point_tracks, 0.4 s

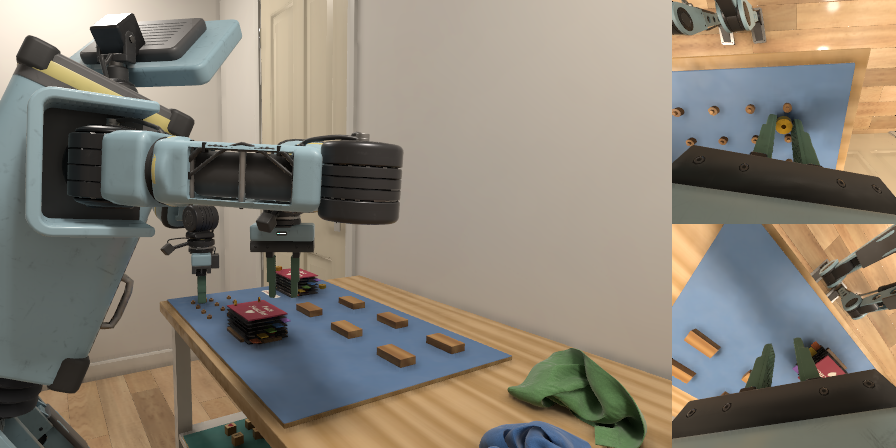R -95 120 861, -1 99 11, -100 0 -1, 28. L -352 192 1250, -1 99 11, -27 -11 96, 22. Base. Camera 358, 1 -99 -11
0: (282.1, 223.3, 0.848)
1: (295.7, 289.2, 0.862)
2: (269.2, 289.1, 0.861)
10: (200.2, 250.8, 1.237)
11: (200.9, 294.0, 1.270)
12: (201.0, 298.0, 1.230)
base: (0.000, 0.000, 0.000)

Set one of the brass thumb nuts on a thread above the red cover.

0: (282.1, 223.2, 0.848)
1: (295.8, 289.1, 0.862)
2: (269.2, 289.1, 0.861)
10: (203.9, 245.8, 1.224)
11: (204.2, 290.5, 1.247)
12: (205.1, 292.4, 1.228)
